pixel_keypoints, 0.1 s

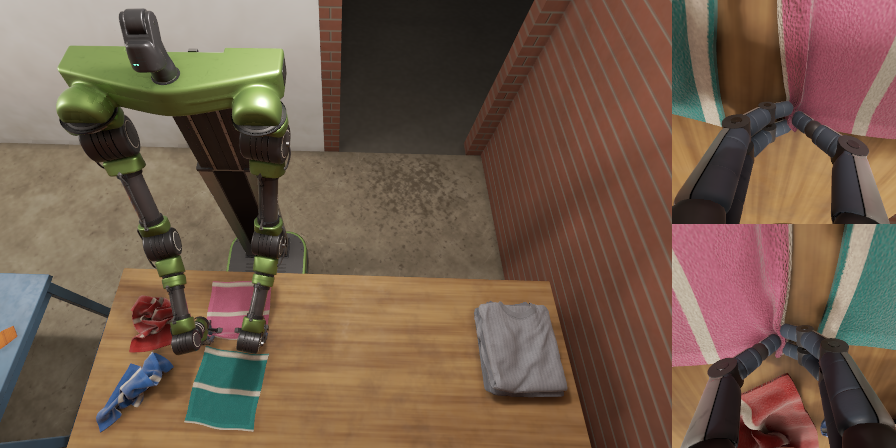R -513 454 1443, 0 50 87, 3 87 -50, 0, tips 0 -12 145, 12 4 147, -12 4 147. L -298 450 1447, 0 49 87, -3 -87 49, 0, tips 0 17 143, 12 1 144, -12 2 145. Base. Camera 2293, 0 -46 -89

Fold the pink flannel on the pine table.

R364654503374661502373668502t500527485i500477487m500479488 L421653502427659502426667502t500478490i500516491m500517490
